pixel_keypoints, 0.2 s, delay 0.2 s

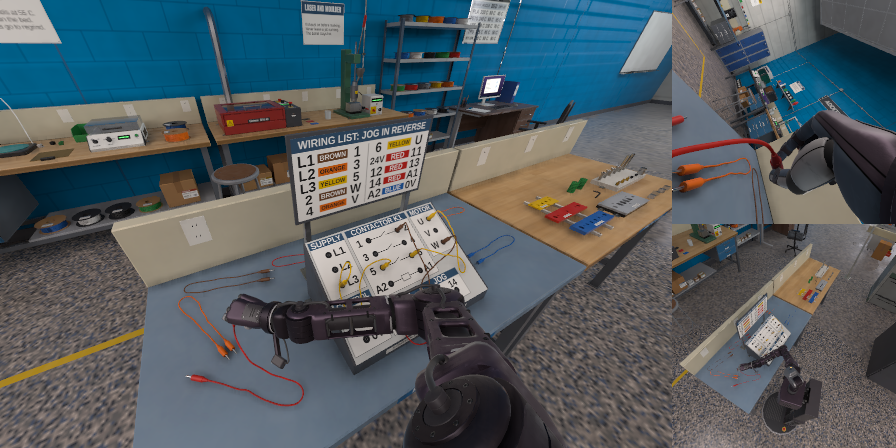R -243 226 595, -53 34 77, -82 -43 -38, 3, tips 10 28 104, 14 49 105, 6 38 53, -8 36 47, -18 35 43. Base. Head -43 35. Camera 657, 0 -82 -58

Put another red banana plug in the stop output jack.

R410632492401638491394635496t501508498i501492497m500499501r500499501l500500500 B500500500 E501500
